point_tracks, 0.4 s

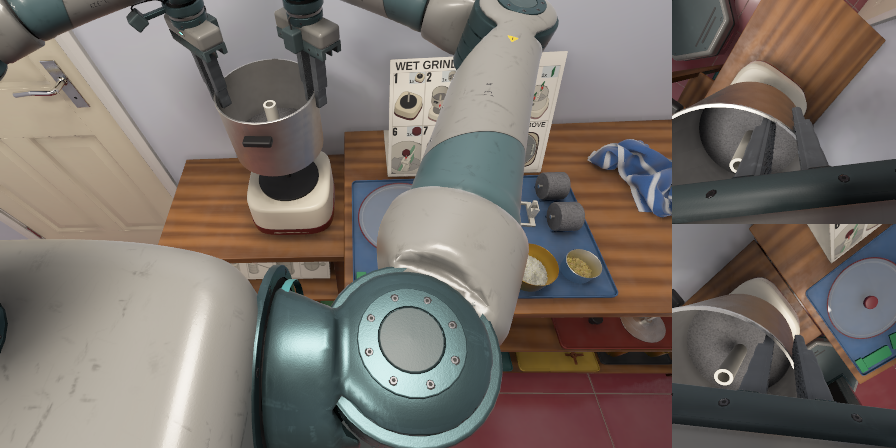R -43 -274 753, 6 55 84, 69 58 -43, 24. L -256 -281 774, 6 55 83, -69 -58 43, 23. Base. Camera 767, -6 -55 -83
0: (307.6, 41.6, 0.653)
1: (308.2, 91.8, 0.763)
2: (321.7, 100.4, 0.744)
10: (198.6, 43.7, 0.674)
11: (214.4, 92.4, 0.784)
12: (225.1, 100.7, 0.765)
base: (0.000, 0.000, 0.000)

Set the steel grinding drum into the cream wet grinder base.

0: (308.8, 41.5, 0.656)
1: (313.1, 93.5, 0.761)
2: (318.8, 97.7, 0.752)
10: (199.3, 47.0, 0.673)
11: (218.1, 97.2, 0.778)
12: (222.6, 101.4, 0.769)
